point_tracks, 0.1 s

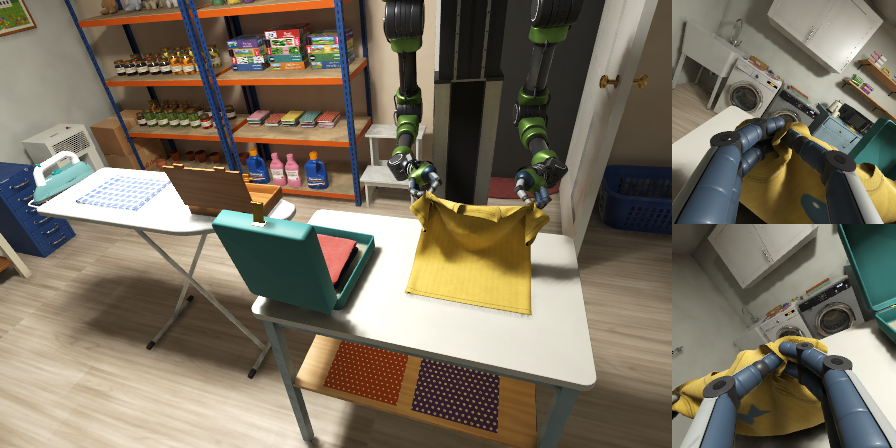R 262 -84 1161, -8 62 -78, -83 39 40, 0, tips 0 -10 144, 12 3 145, -12 3 145. L 525 -52 1064, -33 62 -71, -88 -47 0, 0, tips 0 4 144, 12 -8 146, -12 -7 146. Base. Camera 846, -12 -80 -58
0: (421.2, 172.8, 1.254)
1: (427.8, 192.8, 1.157)
2: (421.6, 195.6, 1.165)
3: (0.000, -0.010, 0.144)
4: (0.012, 0.003, 0.145)
5: (-0.012, 0.003, 0.145)
10: (529.8, 179.4, 1.150)
11: (527.5, 201.8, 1.064)
12: (534.0, 205.3, 1.064)
13: (0.000, 0.004, 0.144)
14: (0.012, -0.008, 0.146)
15: (-0.012, -0.007, 0.146)
base: (0.000, 0.000, 0.000)

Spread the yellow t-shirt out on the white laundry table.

0: (420.6, 170.9, 1.210)
1: (426.3, 186.4, 1.104)
2: (419.7, 189.5, 1.111)
3: (0.000, 0.018, 0.127)
4: (0.012, -0.017, 0.133)
5: (-0.012, -0.018, 0.133)
10: (531.8, 177.9, 1.107)
11: (530.7, 195.2, 1.012)
12: (537.7, 199.2, 1.011)
13: (0.000, -0.024, 0.125)
14: (0.012, 0.014, 0.134)
15: (-0.012, 0.014, 0.134)
